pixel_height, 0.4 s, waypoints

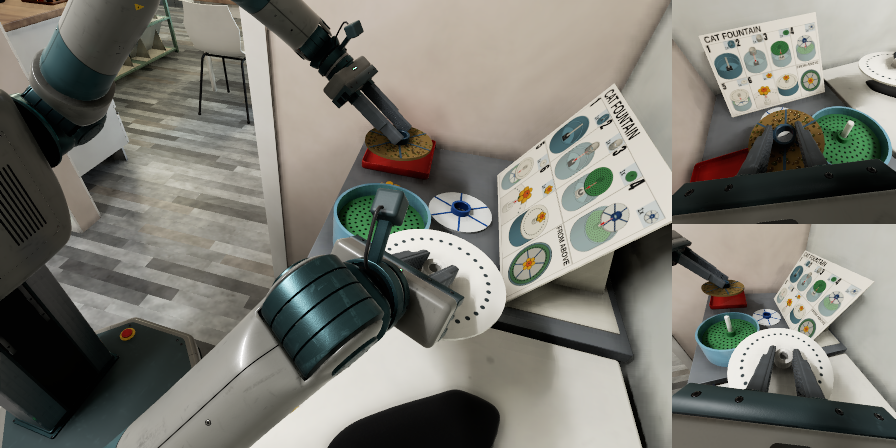R 139 371 328, 55 52 65, 76 0 -65, 31. L 141 376 700, 72 58 -37, -45 0 -89, 41. Base. Camera 552, 2 67 74, 100 -3 0

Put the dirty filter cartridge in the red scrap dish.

R434266181500500500469 L403128099500464500490 B500500500
